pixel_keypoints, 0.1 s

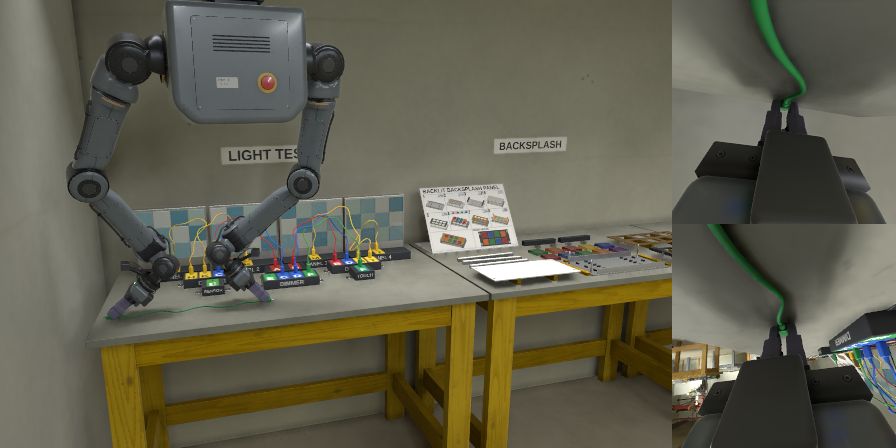R -233 235 1629, 64 69 33, -26 -20 94, 12. L -671 268 1517, -75 66 -3, 22 21 -95, 12. Base. Camera 595, -2 -98 -21

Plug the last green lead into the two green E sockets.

R402568501428607504427604497 L310589501279630504281627497 B500500500
